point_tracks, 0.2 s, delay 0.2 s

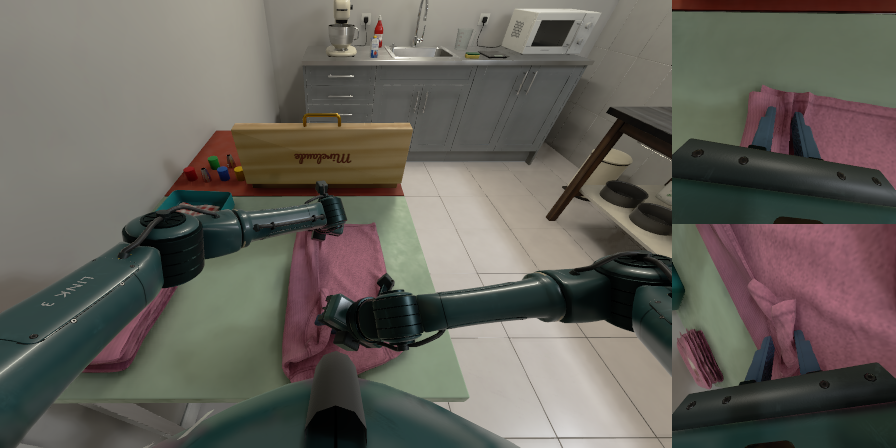R -17 205 531, -49 36 79, 80 55 25, 28. L -61 13 751, -23 17 96, 96 20 20, 23. Base. Head 0 43. Camera 1347, 0 -73 -68
0: (360.4, 319.6, 0.436)
1: (317.3, 317.9, 0.525)
2: (336.3, 328.7, 0.537)
10: (321.7, 220.0, 0.636)
11: (321.2, 229.0, 0.755)
12: (306.7, 226.1, 0.747)
base: (0.000, 0.000, 0.000)
head: (-0.001, 0.752)

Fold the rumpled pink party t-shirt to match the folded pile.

0: (369.7, 320.2, 0.430)
1: (324.5, 318.4, 0.519)
2: (343.6, 329.3, 0.531)
10: (326.5, 219.4, 0.633)
11: (325.3, 228.5, 0.753)
12: (310.8, 225.6, 0.744)
